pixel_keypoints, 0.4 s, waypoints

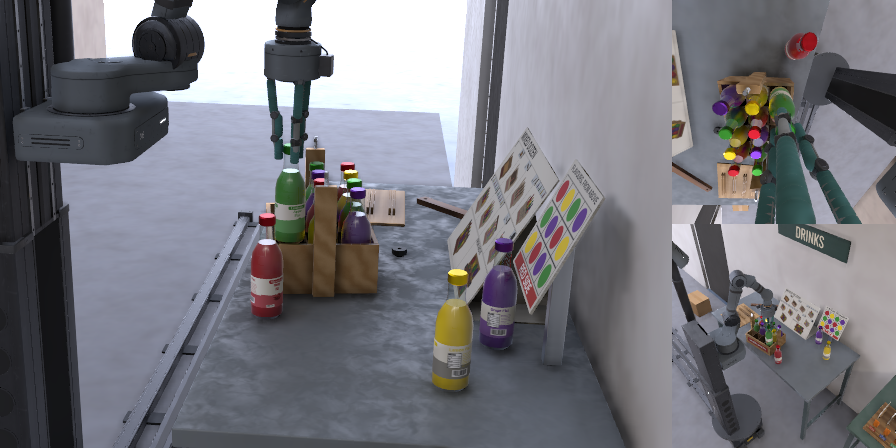R -82 -129 1680, -4 95 31, -64 22 -74, 29. Base. Camera 660, 3 -95 -31

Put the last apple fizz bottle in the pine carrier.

R456320505458415499450418512 B500500500
